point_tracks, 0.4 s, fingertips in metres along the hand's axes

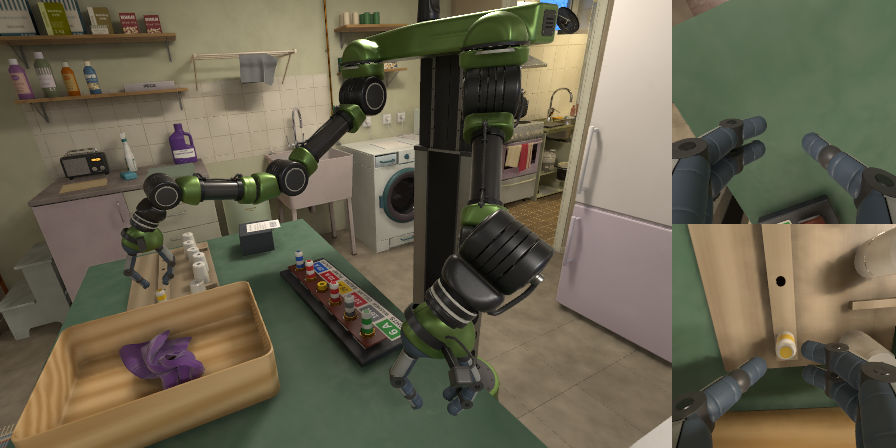R -463 144 895, 8 93 37, 90 -22 37, 29, tips 0 -24 145, 12 23 146, -12 23 146. L 136 241 484, 7 92 38, -100 6 5, 30, tips 0 24 145, 12 -23 147, -12 -23 147. Base. Camera 529, -7 -92 -38
0: (141.2, 236.3, 0.850)
1: (143.8, 281.7, 0.886)
2: (164.7, 276.3, 0.904)
3 thumb: (0.000, -0.024, 0.145)
4 index: (0.012, 0.023, 0.146)
5 middle: (-0.012, 0.023, 0.146)
10: (436.4, 327.0, 0.438)
11: (414.9, 397.6, 0.485)
12: (451.4, 396.4, 0.483)
13 thumb: (0.000, 0.024, 0.145)
14 index: (0.012, -0.023, 0.147)
15 middle: (-0.012, -0.023, 0.147)
base: (0.000, 0.000, 0.000)

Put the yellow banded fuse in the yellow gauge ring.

0: (145.6, 250.5, 0.863)
1: (149.1, 294.2, 0.900)
2: (167.6, 289.1, 0.917)
3 thumb: (0.000, -0.019, 0.144)
4 index: (0.012, 0.020, 0.146)
5 middle: (-0.012, 0.020, 0.146)
10: (436.2, 327.1, 0.438)
11: (414.9, 397.8, 0.485)
12: (451.3, 396.5, 0.483)
13 thumb: (0.000, 0.024, 0.146)
